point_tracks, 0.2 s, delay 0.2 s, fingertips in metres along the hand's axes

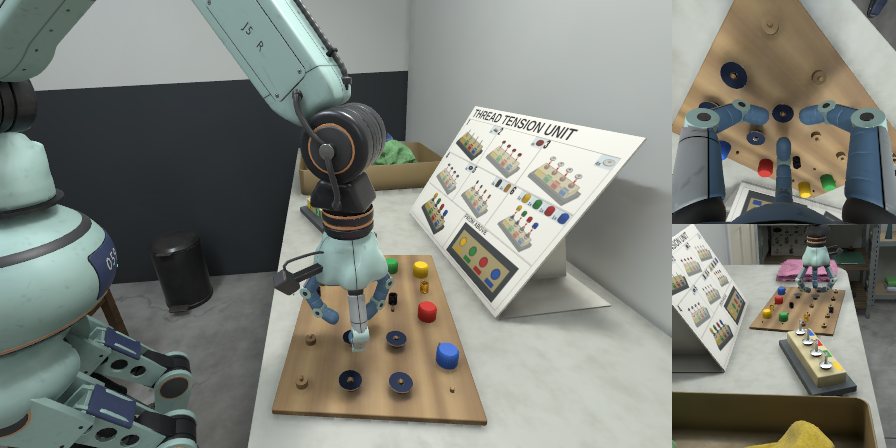R 22 141 450, 5 90 42, -13 -41 90, 38, tips 0 -27 133, 23 13 133, -24 13 133. Camera 1118, -5 -90 -43
0: (348.1, 249.4, 0.399)
1: (354.9, 340.8, 0.424)
2: (347.5, 311.4, 0.476)
3 thumb: (0.000, -0.027, 0.133)
4 index: (0.023, 0.013, 0.133)
5 middle: (-0.024, 0.013, 0.133)

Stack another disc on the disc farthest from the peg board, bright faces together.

0: (348.8, 263.0, 0.407)
1: (355.5, 352.2, 0.431)
2: (348.2, 321.7, 0.484)
5 middle: (-0.024, 0.014, 0.132)
